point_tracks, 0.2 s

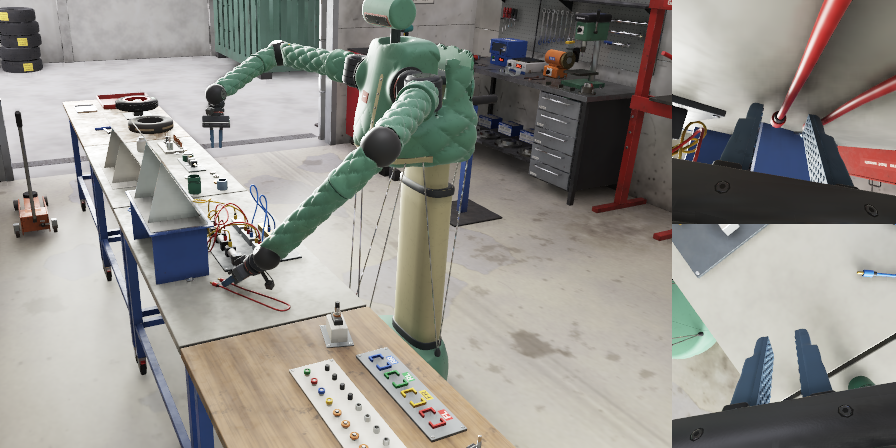R -499 -330 2786, 0 100 6, -100 1 -8, 21. L -352 189 2216, -65 42 63, -54 31 -78, 37. Base. Camera 1866, 2 -92 -38
0: (215.2, 115.1, 2.779)
1: (220.5, 144.1, 2.788)
2: (210.6, 144.0, 2.785)
10: (249.8, 265.9, 2.140)
11: (223.3, 283.0, 2.193)
12: (234.7, 276.6, 2.238)
base: (0.000, 0.000, 0.000)

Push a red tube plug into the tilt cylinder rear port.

10: (249.2, 264.7, 2.138)
11: (222.7, 281.8, 2.191)
12: (234.1, 275.4, 2.235)
